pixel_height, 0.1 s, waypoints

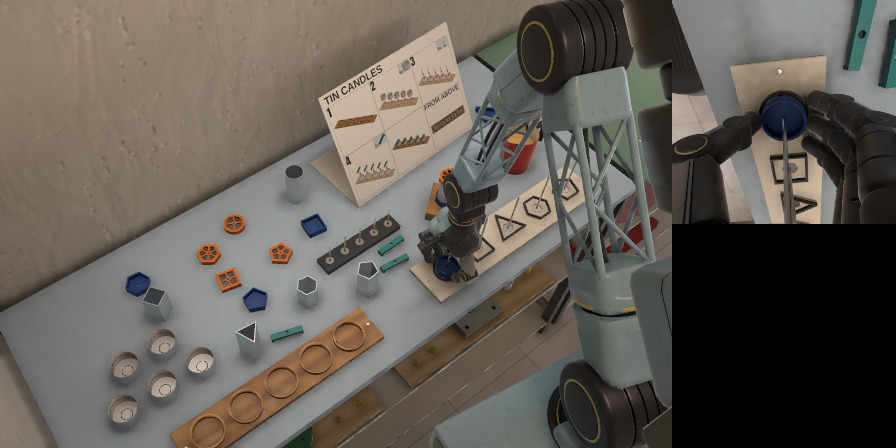R 260 1304 822, -1 100 1, -47 -2 88, 50, tips 0 -37 176, 30 34 178, 0 35 178, -30 34 178. Base. Camera 1349, 0 81 58, 100 0 0

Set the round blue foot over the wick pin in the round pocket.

R447263041500500500485t500502500i500500500m500498499r500501500
